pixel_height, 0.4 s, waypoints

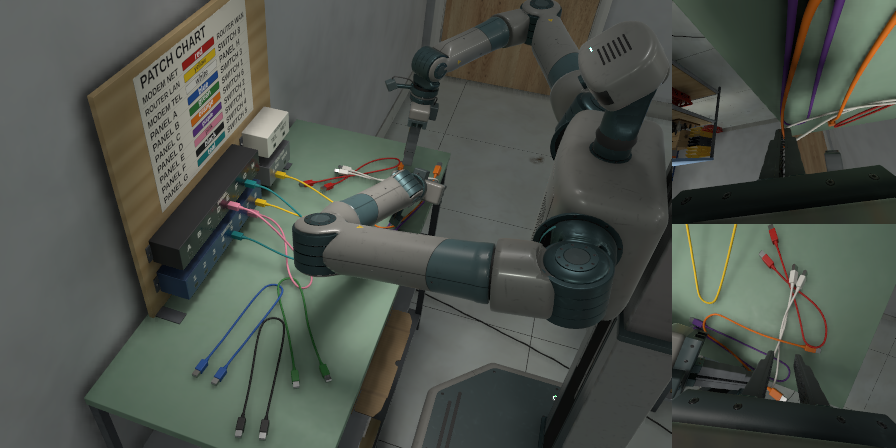R 211 970 1341, -11 99 -8, 16 10 98, 37. L 269 1014 1276, 39 54 74, -89 0 46, 4. Base. Camera 1054, 1 67 74, 100 -2 0

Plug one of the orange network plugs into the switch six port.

R411157085496511499500 L430184039500500500496 B500500500
